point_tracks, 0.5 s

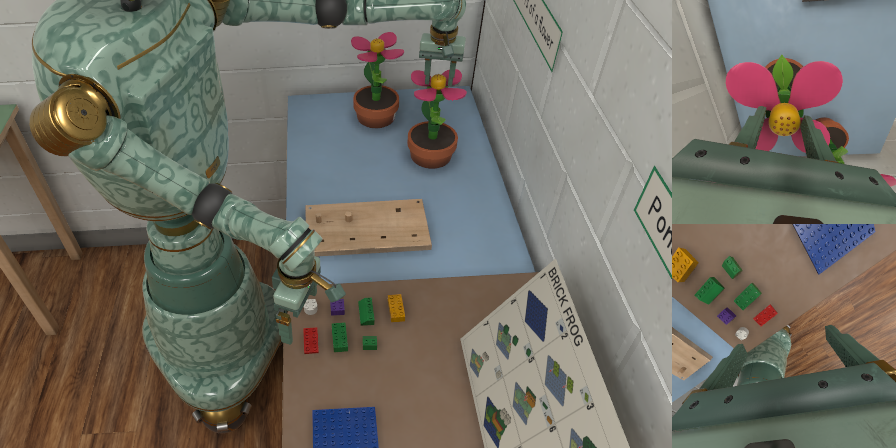R -71 174 1177, -1 67 74, -36 69 -63, 110. L 275 -385 1613, 3 69 72, -97 -14 19, 50. Base. Camera 1896, -3 -69 -72
0: (296.3, 274.6, 1.089)
1: (311.3, 287.1, 1.218)
2: (284.9, 339.2, 1.136)
10: (442.2, 37.8, 1.527)
11: (424.9, 77.6, 1.620)
12: (451.1, 80.2, 1.607)
base: (0.000, 0.000, 0.000)

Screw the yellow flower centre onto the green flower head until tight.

0: (296.3, 274.5, 1.089)
1: (311.3, 287.0, 1.218)
2: (284.8, 339.1, 1.136)
10: (441.9, 37.9, 1.527)
11: (431.2, 85.1, 1.594)
12: (444.2, 73.0, 1.632)
